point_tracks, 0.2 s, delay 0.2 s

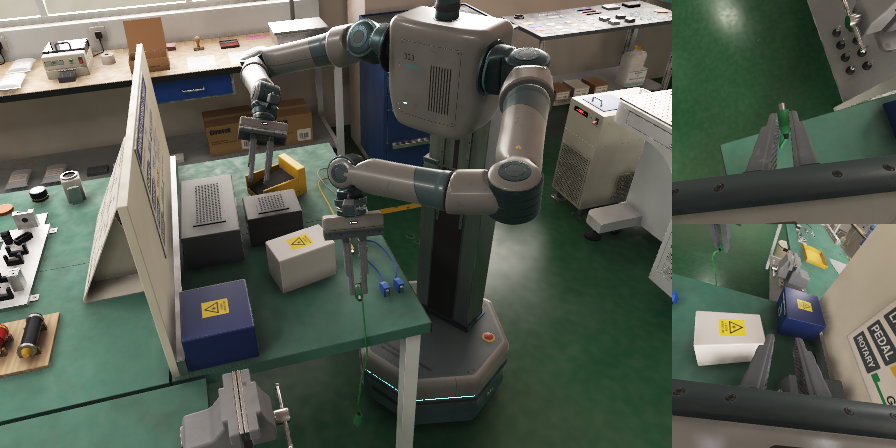R -204 -123 1425, -2 93 -38, -97 -12 -22, 29. L 49 142 1192, 9 98 17, -99 10 -7, 16. Base. Camera 968, -4 -82 -58
0: (261.2, 137.0, 1.470)
1: (267.0, 177.7, 1.431)
2: (248.4, 175.2, 1.420)
10: (352.6, 234.0, 1.172)
11: (348.9, 288.1, 1.191)
12: (365.2, 286.3, 1.193)
base: (0.000, 0.000, 0.000)

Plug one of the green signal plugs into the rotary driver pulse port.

0: (261.3, 137.0, 1.470)
1: (267.1, 177.7, 1.431)
2: (248.5, 175.2, 1.420)
10: (352.6, 233.9, 1.172)
11: (352.6, 287.6, 1.191)
12: (361.5, 286.6, 1.193)
